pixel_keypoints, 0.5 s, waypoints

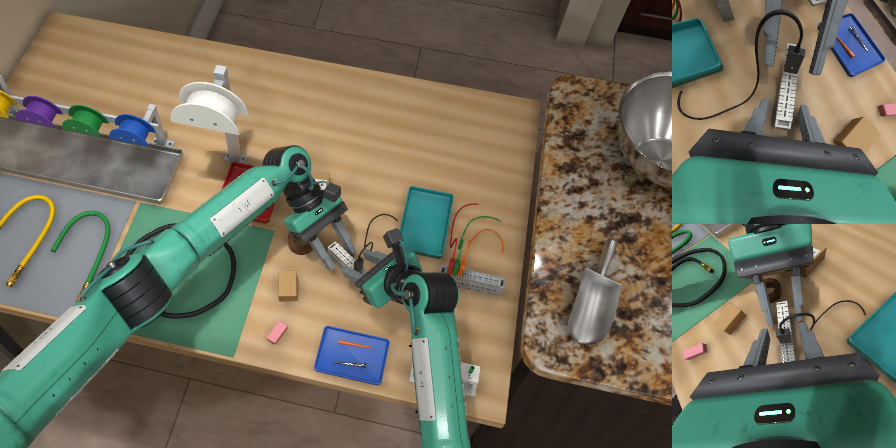R 42 76 1365, -54 -19 82, 74 -57 35, 44. L 6 62 1419, 47 82 34, -74 57 -35, 44. Camera 1269, 1 -52 -86

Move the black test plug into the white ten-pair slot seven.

R576589464519583464551544469 L474448451478541470511503475
